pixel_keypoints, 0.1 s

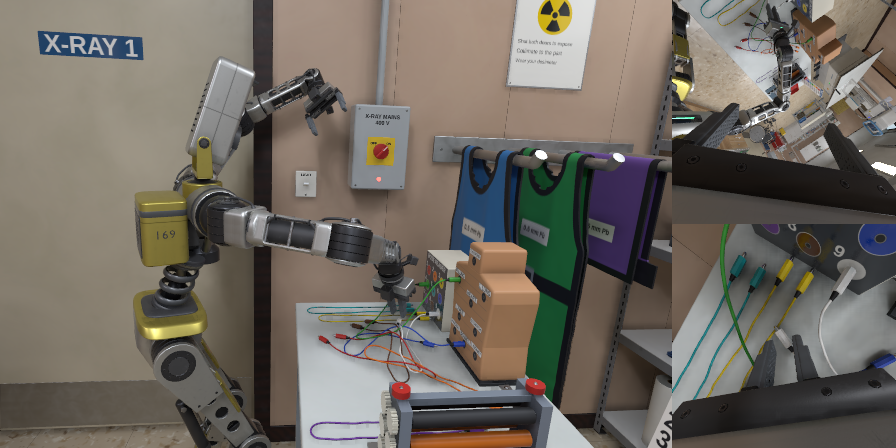R 179 250 1235, 21 84 51, 77 18 -61, 22. L -23 -324 1334, 25 78 -57, 75 -53 -39, 110. Base. Camera 1385, 4 -97 -23

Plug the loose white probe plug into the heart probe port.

R555582501554626503568634499 L483308500
